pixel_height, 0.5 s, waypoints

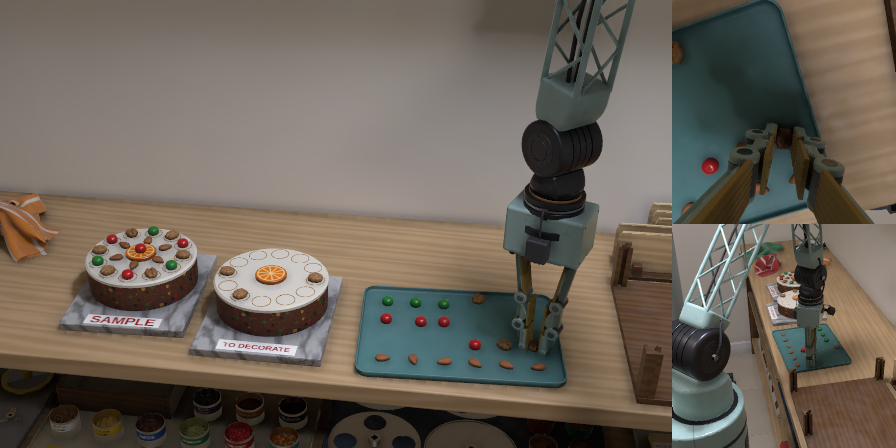R 322 854 1176, 0 100 0, 85 0 -52, 19. Camera 883, 0 48 88, 100 0 0

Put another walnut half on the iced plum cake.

R495300079500503500497
